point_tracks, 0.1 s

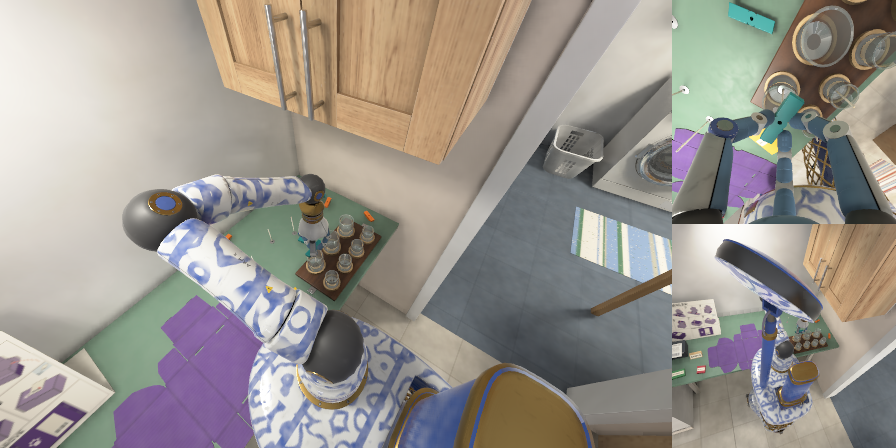R -68 78 813, -2 66 75, 84 41 -35, 18, tips 0 -21 147, 12 9 146, -13 9 146. Base. Head -54 50. Camera 1592, 0 -64 -77
0: (312.4, 222.5, 0.723)
1: (309.5, 244.3, 0.819)
2: (319.0, 249.5, 0.806)
3: (0.000, -0.021, 0.147)
4: (0.012, 0.009, 0.146)
5: (-0.013, 0.009, 0.146)
base: (0.000, 0.000, 0.000)
head: (-0.942, 0.872)

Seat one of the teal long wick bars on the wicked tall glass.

0: (312.8, 226.9, 0.738)
1: (311.7, 248.6, 0.832)
2: (317.4, 251.8, 0.824)
3: (0.000, -0.015, 0.145)
4: (0.009, 0.003, 0.144)
5: (-0.013, 0.006, 0.145)
